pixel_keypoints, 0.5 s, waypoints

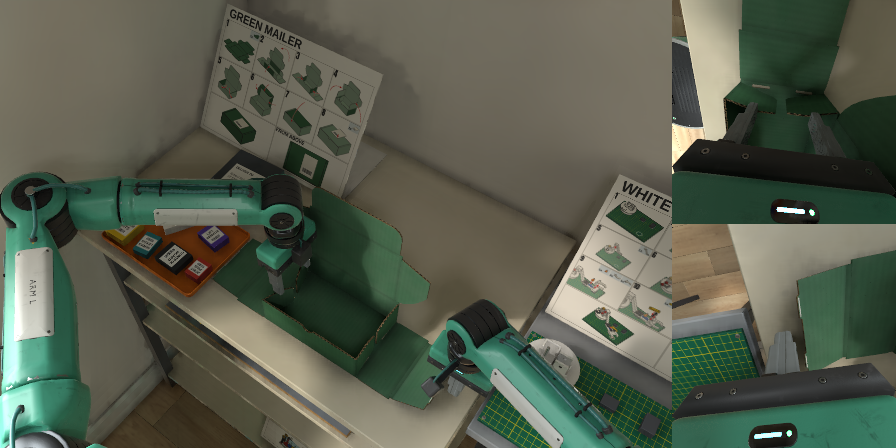R 209 285 1127, -1 62 79, -81 -47 35, 0. L -84 95 1224, 3 63 78, 61 -63 48, 67. Base. Camera 1896, 0 -62 -78

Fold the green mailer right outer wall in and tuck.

R635701499606729510597717504 L449520508470554508439602506 B500500500
